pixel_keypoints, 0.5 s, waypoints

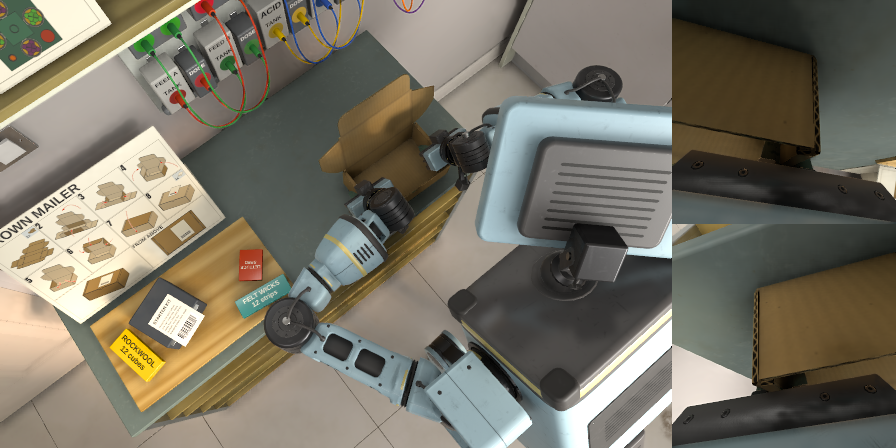R 227 -193 1243, -31 -20 93, -81 57 -15, 9. L 50 -75 1211, -31 -22 92, -81 58 -14, 10. Base. Camera 1165, -4 -29 -95

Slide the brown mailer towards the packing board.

R613389503591381501585387502 L538474522515458517521451516 B500500500
